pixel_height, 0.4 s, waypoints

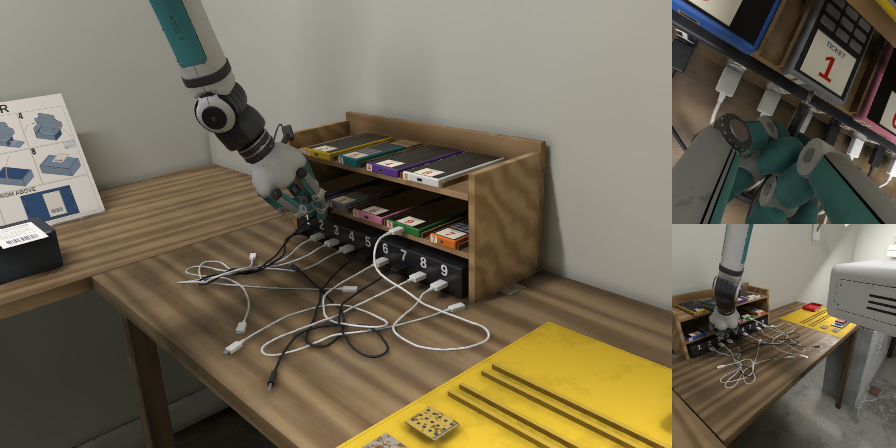R -64 377 1096, 52 83 20, 30 4 -95, 7, tips 0 -8 144, -20 7 92, 6 9 147, 16 1 116, 11 -9 117. Base. Camera 459, -2 34 94, 100 7 0

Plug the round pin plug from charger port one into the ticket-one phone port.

R316210085500500500493t500503498i500500501m498497498r499495496l502504496 B500500500
